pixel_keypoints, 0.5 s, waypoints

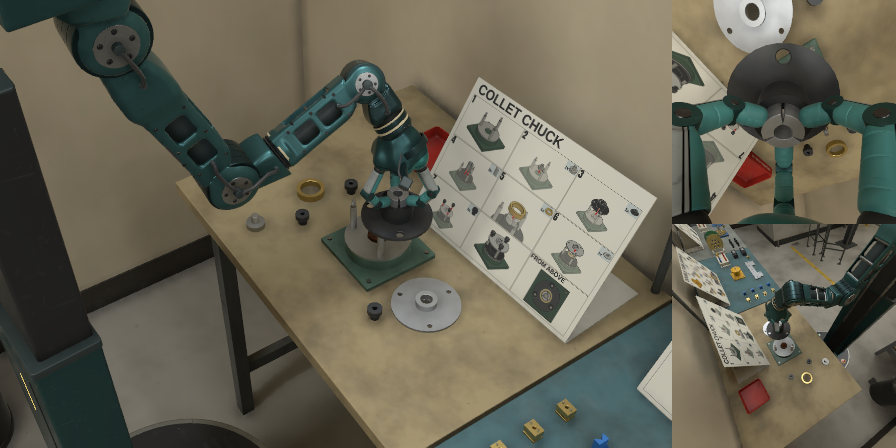R 108 -42 1589, 1 71 70, -89 -31 33, 32, tips 0 -25 136, 21 12 136, -21 12 136. Base. Camera 2101, -1 -71 -70

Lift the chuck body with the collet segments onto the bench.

R590452480596534482576524479t500519486i474486477m526486478 B500500500
